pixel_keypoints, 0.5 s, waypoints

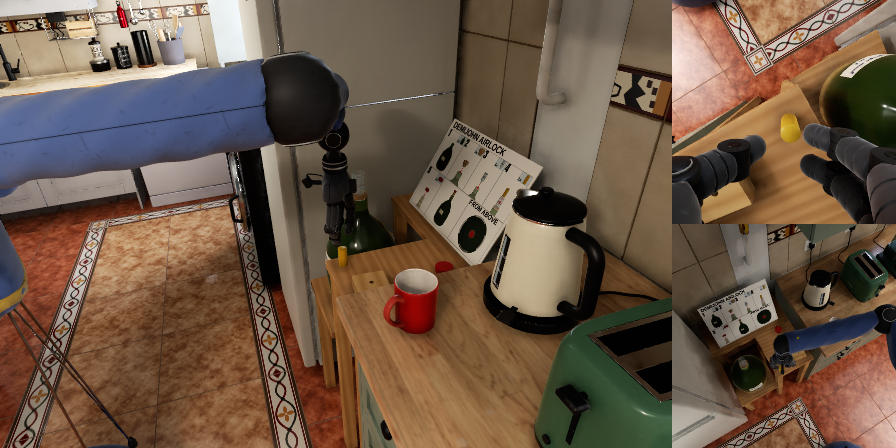R 10 22 1182, 7 86 51, 30 -50 81, 32, tips 0 -28 177, 15 27 178, -15 26 178. Base. Camera 716, -6 -86 -50

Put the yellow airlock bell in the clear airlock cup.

R503465516502534513509517518t500500500i500500501m500499499 B500500500
